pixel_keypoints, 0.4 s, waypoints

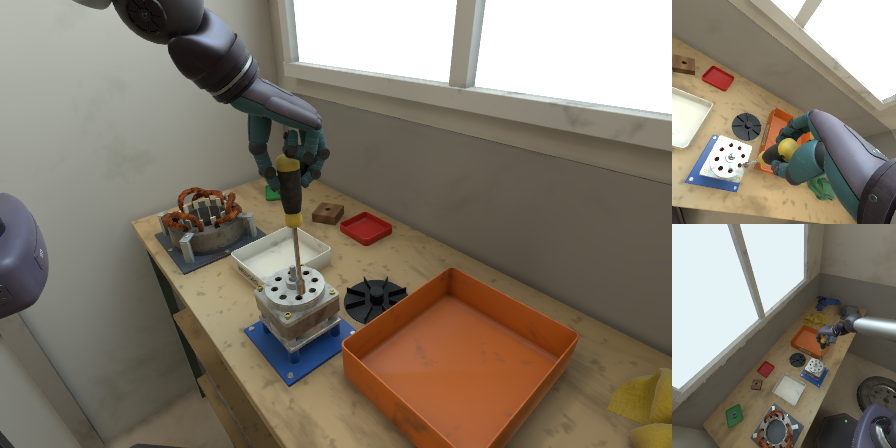R -61 -62 501, 3 86 51, 88 -26 39, 24, tips 15 26 124, 25 66 126, 6 64 125, -11 43 56, -22 42 51. Base. Camera 1360, -5 -86 -51

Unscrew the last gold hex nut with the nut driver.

R453281512452421533472420493t502518495i498490497m500493498r500500500l500500500 B500499500
